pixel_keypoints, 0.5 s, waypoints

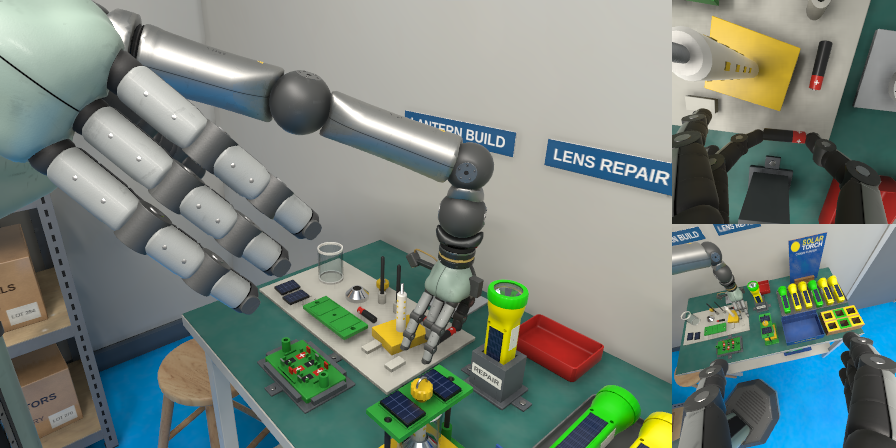R -71 -15 291, 60 51 61, 48 38 -79, 126, tips 0 -75 145, 23 74 147, 0 74 147, -23 74 147. L 200 194 892, -1 90 43, 75 -28 60, 46, tips 0 33 145, 23 -85 142, 0 -30 146, -23 -83 143. Base. Camera 587, -2 -91 -41

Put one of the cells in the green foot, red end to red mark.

R176242501350410500423539500 L594529475611609465592629477t500493499i500502501m500508499r500501500 B500500500
